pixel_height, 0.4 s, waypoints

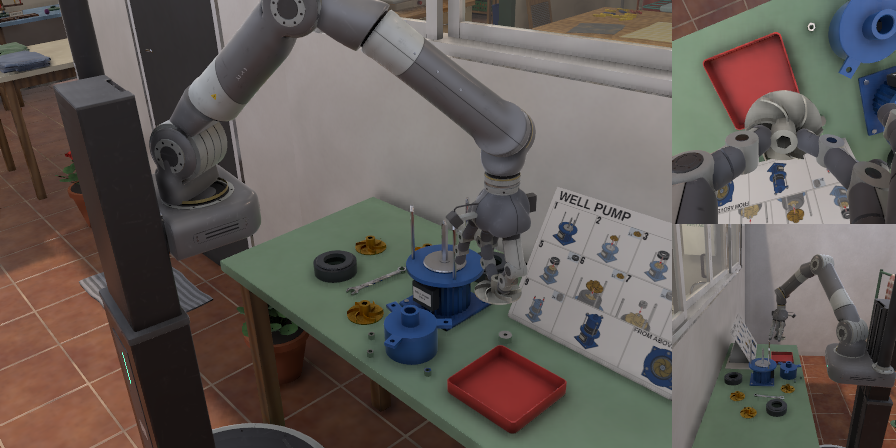R 243 665 1056, 0 100 1, -28 -1 96, 20, tips 0 -23 175, 30 95 177, 0 20 177, -30 98 175. Camera 891, -4 45 89, 100 8 0

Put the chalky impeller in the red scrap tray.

R509351094499510500485t500511496i500500500m500485494r500500500
